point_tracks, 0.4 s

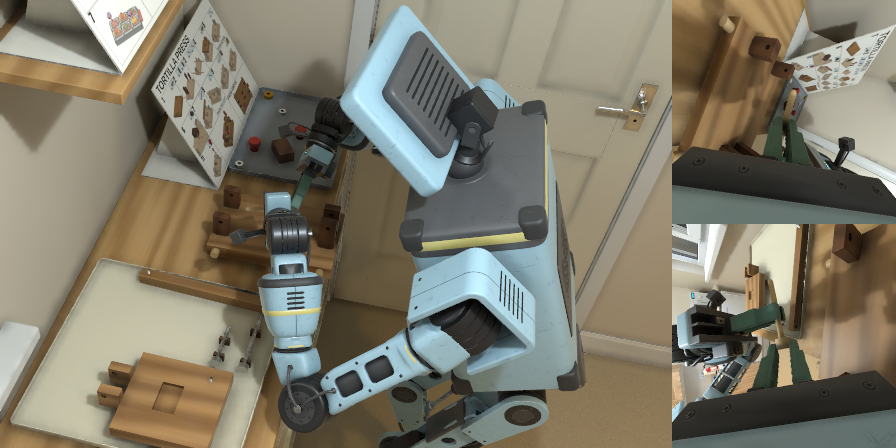R -86 -44 1740, -41 90 -14, -22 5 97, 16. L -138 -32 1723, -23 -26 94, 0 -96 -27, 7. Base. Camera 1380, 10 -70 -71
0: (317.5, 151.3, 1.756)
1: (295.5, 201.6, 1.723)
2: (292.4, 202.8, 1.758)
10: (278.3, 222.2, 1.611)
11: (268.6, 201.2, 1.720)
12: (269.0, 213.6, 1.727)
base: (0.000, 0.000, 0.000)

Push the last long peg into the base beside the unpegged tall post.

0: (317.3, 151.7, 1.756)
1: (294.7, 202.3, 1.730)
2: (293.0, 202.9, 1.750)
10: (278.6, 221.7, 1.610)
11: (268.8, 197.2, 1.718)
12: (269.3, 216.6, 1.729)
